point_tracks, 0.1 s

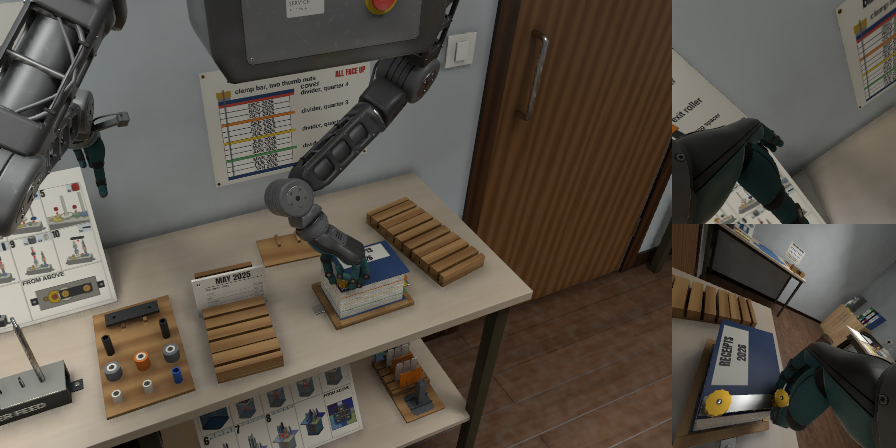R 16 113 1167, -2 81 58, 99 11 -12, 24, tips 15 25 124, 24 64 125, 7 66 125, -10 40 66. L -464 -95 1135, 0 79 61, 39 56 -73, 96, tips 15 12 123, 21 -106 124, 4 -106 125, -13 -107 122. Base. Camera 915, 0 -79 -61
0: (344.5, 231.2, 1.097)
1: (332.0, 277.6, 1.170)
2: (353.7, 280.3, 1.164)
3: (0.015, 0.025, 0.124)
4: (0.024, 0.064, 0.125)
5: (0.007, 0.066, 0.125)
6: (-0.010, 0.040, 0.066)
10: (82.7, 119.7, 1.062)
11: (101.9, 190.1, 1.093)
12: (96.3, 160.4, 1.177)
13: (0.015, 0.012, 0.123)
14: (0.021, -0.106, 0.124)
15: (0.004, -0.106, 0.125)
16: (-0.013, -0.107, 0.122)
base: (0.000, 0.000, 0.000)

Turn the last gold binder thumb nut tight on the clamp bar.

0: (344.3, 231.8, 1.095)
1: (334.3, 275.8, 1.174)
2: (350.3, 282.4, 1.159)
3: (0.015, 0.029, 0.124)
4: (0.024, 0.062, 0.125)
5: (0.007, 0.062, 0.125)
10: (82.9, 119.6, 1.062)
11: (102.2, 190.0, 1.093)
12: (96.6, 160.3, 1.177)
